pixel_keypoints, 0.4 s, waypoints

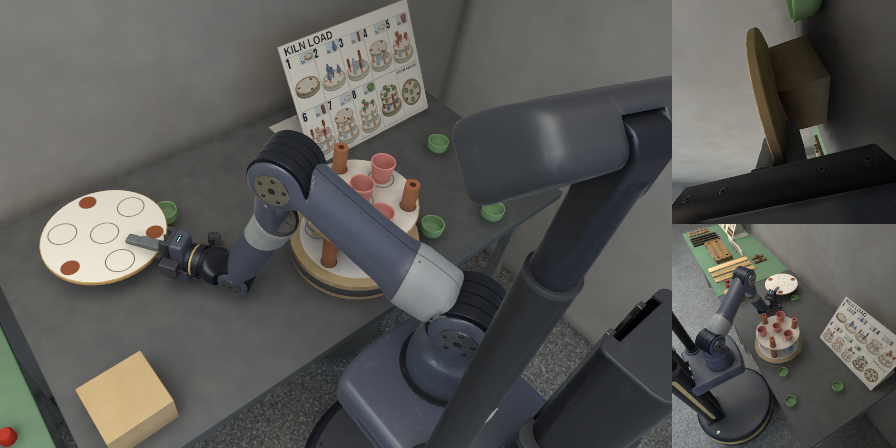R -405 38 1125, -96 -25 13, -7 65 75, 8. Base. Camera 974, 7 -65 -75

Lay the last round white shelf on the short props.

R360474396298443400300454396 B500500500
